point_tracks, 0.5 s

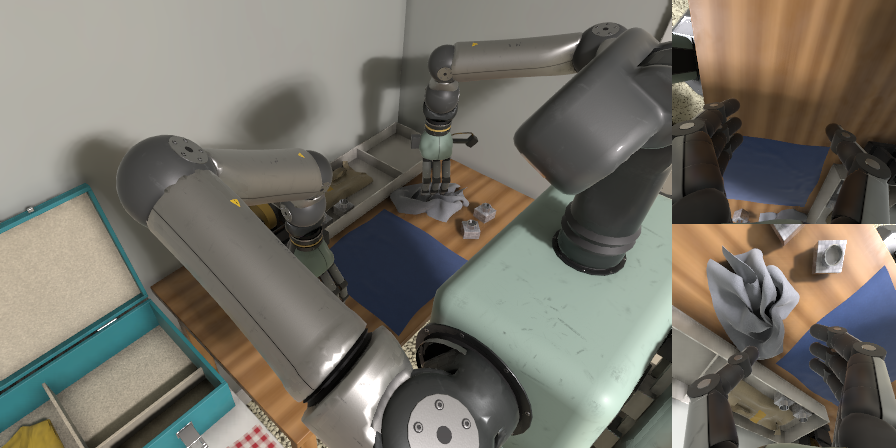R 237 -111 1215, 3 72 69, 3 69 -72, 59, tips 0 -39 145, 23 38 146, 0 38 146, -23 38 146. L -49 136 977, 3 73 69, -76 -43 48, 99, tips 0 59 145, 23 -57 147, 0 -57 147, -23 -58 147. Base. Camera 886, -3 -72 -69
0: (434.9, 138.2, 1.132)
1: (426.8, 169.0, 1.244)
2: (432.2, 188.7, 1.187)
3: (0.000, -0.039, 0.145)
4: (0.023, 0.038, 0.146)
5: (0.000, 0.038, 0.146)
6: (-0.023, 0.038, 0.146)
10: (306.7, 249.4, 0.894)
11: (289.6, 276.3, 1.005)
12: (333.1, 305.6, 0.948)
13: (0.000, 0.059, 0.145)
14: (0.023, -0.057, 0.147)
15: (0.000, -0.057, 0.147)
16: (-0.023, -0.058, 0.147)
base: (0.000, 0.000, 0.000)

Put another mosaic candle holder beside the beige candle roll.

0: (458.1, 155.2, 1.120)
1: (448.6, 185.1, 1.231)
2: (453.8, 205.3, 1.175)
3: (0.000, -0.038, 0.145)
4: (0.023, 0.037, 0.146)
6: (-0.023, 0.037, 0.146)
10: (306.7, 249.4, 0.895)
11: (289.4, 276.2, 1.006)
12: (333.2, 305.7, 0.948)
14: (0.023, -0.058, 0.147)
15: (0.000, -0.058, 0.147)
16: (-0.023, -0.058, 0.146)
